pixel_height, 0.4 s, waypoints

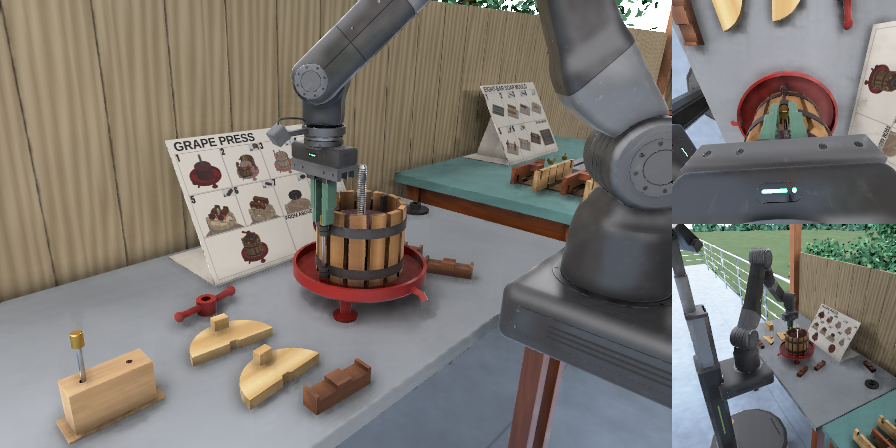R -17 264 775, 0 100 0, -70 0 71, 12. Base. Camera 440, 1 34 94, 100 -2 0

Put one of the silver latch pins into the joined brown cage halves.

R322216174500500500518 B500500500
